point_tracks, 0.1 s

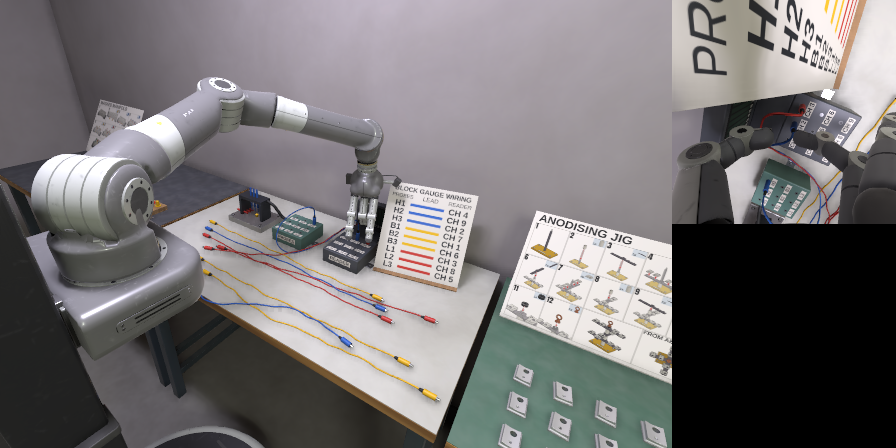R 101 -23 1139, 5 80 60, -27 59 -76, 23, tips 0 -24 158, 30 124 158, 0 22 160, -30 125 157. Camera 667, 4 -87 -49
0: (366.1, 184.1, 1.067)
1: (367.1, 212.2, 1.155)
2: (364.5, 219.6, 1.123)
3: (0.000, -0.024, 0.158)
4: (0.030, 0.124, 0.158)
5: (0.000, 0.022, 0.160)
6: (-0.030, 0.125, 0.157)

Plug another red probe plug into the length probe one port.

0: (365.6, 180.4, 1.065)
1: (366.9, 208.1, 1.155)
2: (364.3, 215.6, 1.124)
4: (0.030, 0.125, 0.157)
